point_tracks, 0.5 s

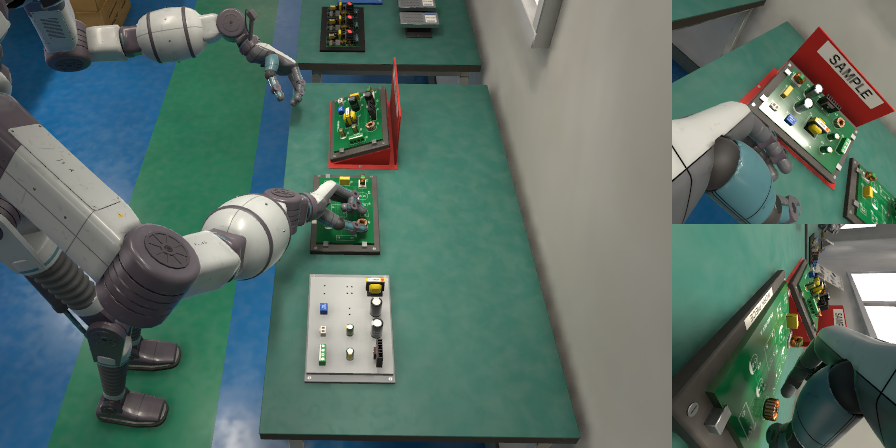R 56 -14 1489, 82 39 42, 3 -76 65, 20, tips 21 30 153, 23 87 155, 9 54 92. L -132 -353 1734, 23 92 -30, -79 0 -61, 30, tips 21 -33 153, 30 -83 154, 6 -83 154. Base. Camera 1122, 1 -69 -73
0: (316.7, 196.0, 1.438)
1: (358.8, 223.3, 1.476)
2: (358.8, 210.5, 1.502)
3: (0.021, 0.030, 0.153)
4: (0.023, 0.087, 0.155)
5: (0.009, 0.054, 0.092)
10: (278.1, 58.0, 1.770)
11: (279.4, 93.7, 1.718)
12: (294.5, 96.0, 1.749)
13: (0.021, -0.033, 0.153)
14: (0.030, -0.083, 0.154)
15: (0.006, -0.083, 0.154)
base: (0.000, 0.000, 0.000)

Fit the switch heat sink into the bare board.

0: (317.1, 193.1, 1.431)
1: (359.3, 220.7, 1.468)
2: (359.3, 207.9, 1.495)
3: (0.022, 0.029, 0.153)
4: (0.022, 0.086, 0.155)
5: (0.008, 0.055, 0.092)
10: (278.1, 58.0, 1.770)
11: (279.3, 93.7, 1.718)
12: (294.6, 96.0, 1.749)
14: (0.030, -0.083, 0.155)
15: (0.006, -0.084, 0.154)
